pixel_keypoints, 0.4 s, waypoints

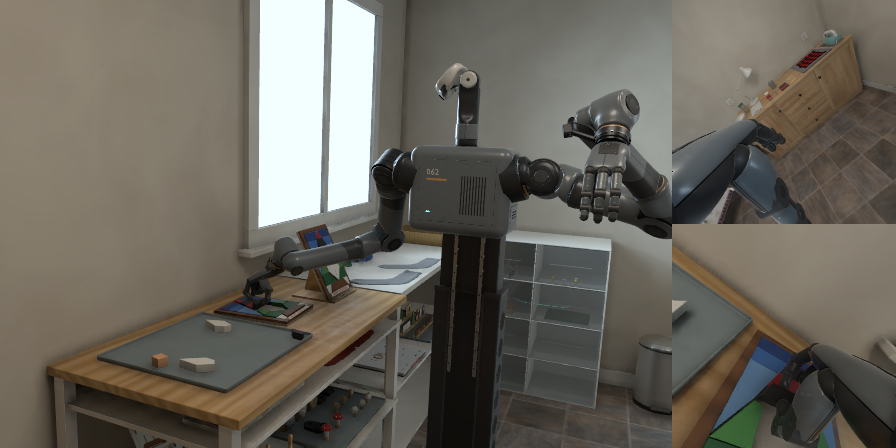R -265 267 1932, -3 99 15, -86 -10 51, 7, tips 17 29 108, 25 60 109, 6 45 65, -13 42 58. L 492 -25 1086, -3 99 15, 47 -12 87, 96, tips 17 13 122, 29 -106 123, 6 -107 125, -18 -107 121. Base. Camera 603, 3 -99 -15

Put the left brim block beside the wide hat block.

R422565500424618502420617499t501503499i500497499m500500500r500499501 L761385500 B500500500
